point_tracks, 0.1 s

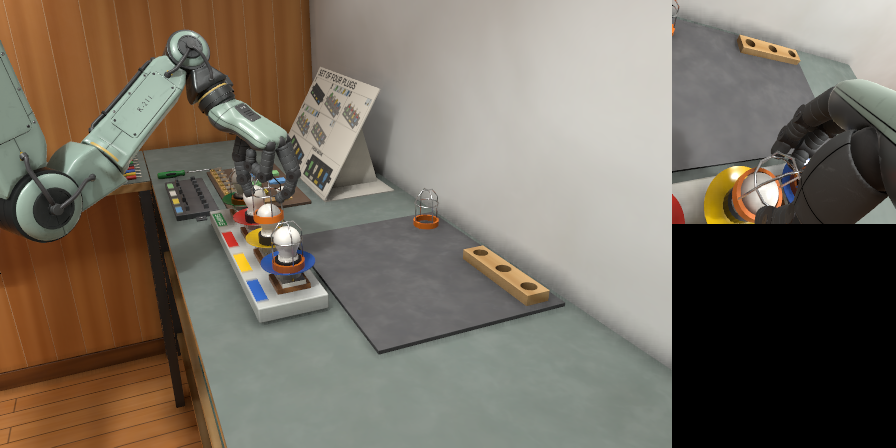R -124 -62 1031, 3 92 39, 93 12 -34, 48, tips 19 22 149, 31 89 150, 8 89 150, -13 52 67. Base. Camera 512, -3 -92 -39
0: (260.2, 122.3, 0.983)
1: (248.8, 186.7, 1.042)
2: (282.5, 190.4, 1.019)
3: (0.019, 0.022, 0.149)
4: (0.031, 0.089, 0.150)
5: (0.008, 0.089, 0.150)
6: (-0.013, 0.052, 0.067)
base: (0.000, 0.000, 0.000)

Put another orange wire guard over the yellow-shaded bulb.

0: (260.4, 125.2, 0.985)
1: (252.7, 189.7, 1.042)
2: (278.9, 192.7, 1.024)
3: (0.020, 0.035, 0.147)
4: (0.031, 0.082, 0.149)
5: (0.008, 0.082, 0.148)
